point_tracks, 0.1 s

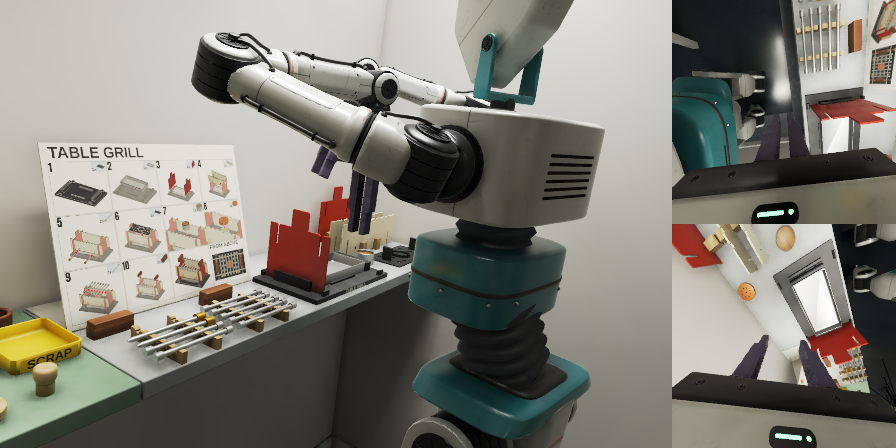R -37 -130 1292, -41 91 10, 31 24 -92, 57. L 44 5 1008, -12 97 21, -82 -22 53, 13. Base. Camera 397, 12 -97 -21
0: (340.0, 124.4, 1.281)
1: (315.5, 167.6, 1.328)
2: (324.5, 172.1, 1.257)
10: (366.5, 163.2, 0.983)
11: (350.7, 223.8, 1.017)
12: (365.5, 227.7, 0.999)
base: (0.000, 0.000, 0.000)

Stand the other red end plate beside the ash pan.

0: (342.9, 127.8, 1.326)
1: (320.5, 169.1, 1.380)
2: (324.7, 173.2, 1.306)
10: (366.6, 163.2, 0.983)
11: (350.8, 223.7, 1.017)
12: (365.6, 227.6, 0.999)
